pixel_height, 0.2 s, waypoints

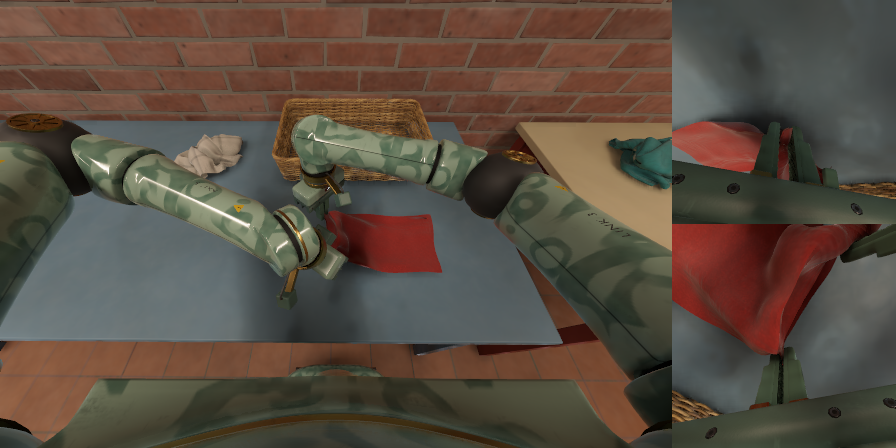R -35 447 332, 0 100 -1, -67 0 -74, 2. L -16 443 212, 24 92 32, -80 0 59, 11. Base. Head 0 56. Camera 496, 0 83 56, 100 0 0

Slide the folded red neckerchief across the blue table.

R323208066500500500499 L331252069500500500495 B500500500
